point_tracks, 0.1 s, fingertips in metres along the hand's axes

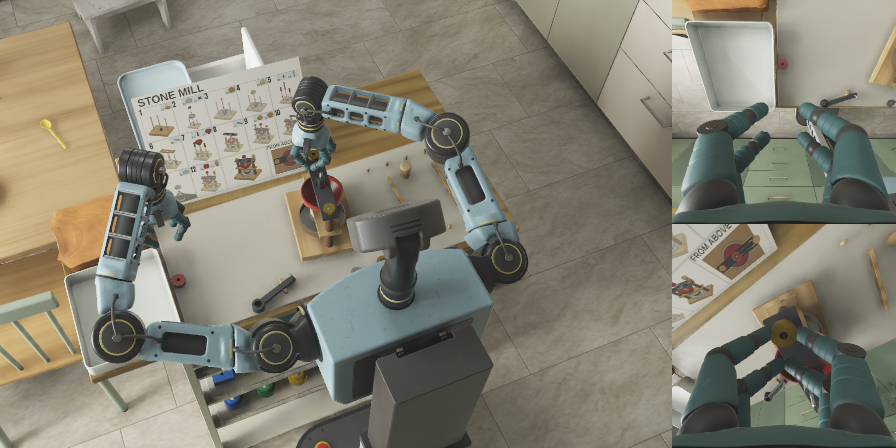R -57 -150 1843, -1 54 84, 98 17 -10, 21, tips 19 -19 131, 19 18 130, -19 7 126, -19 -6 127. L -354 18 1603, 0 55 84, 93 -31 20, 31, tips 19 23 131, 19 -24 131, -19 -24 131, -19 24 131. Base. Camera 1649, 1 -55 -83
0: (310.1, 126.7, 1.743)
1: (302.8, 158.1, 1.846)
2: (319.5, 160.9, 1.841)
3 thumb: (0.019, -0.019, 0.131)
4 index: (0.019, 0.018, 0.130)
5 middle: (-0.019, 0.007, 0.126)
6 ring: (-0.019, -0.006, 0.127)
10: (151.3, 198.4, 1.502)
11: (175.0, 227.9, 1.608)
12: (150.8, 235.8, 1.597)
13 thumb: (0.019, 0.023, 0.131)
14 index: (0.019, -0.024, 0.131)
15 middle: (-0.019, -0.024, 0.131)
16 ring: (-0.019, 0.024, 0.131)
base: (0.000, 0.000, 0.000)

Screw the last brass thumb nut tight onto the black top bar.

0: (306.9, 126.2, 1.747)
1: (303.8, 157.0, 1.851)
2: (312.6, 161.9, 1.843)
3 thumb: (0.019, -0.008, 0.127)
4 index: (0.019, 0.001, 0.124)
5 middle: (-0.019, 0.004, 0.125)
6 ring: (-0.019, -0.003, 0.125)
10: (151.2, 198.3, 1.502)
11: (175.0, 227.8, 1.608)
12: (150.6, 235.8, 1.597)
13 thumb: (0.019, 0.024, 0.131)
